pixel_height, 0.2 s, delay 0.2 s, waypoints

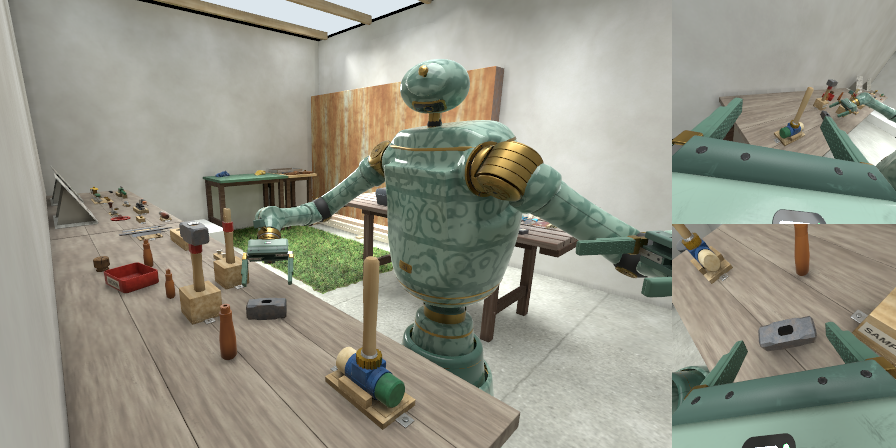R -185 366 869, 8 64 -76, -100 1 -10, 110. L 359 153 415, -100 7 5, 4 -6 100, 110. Base. Camera 452, 0 23 97, 100 0 0

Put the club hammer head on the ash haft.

R266282081500502500500 L616264298 B500500500
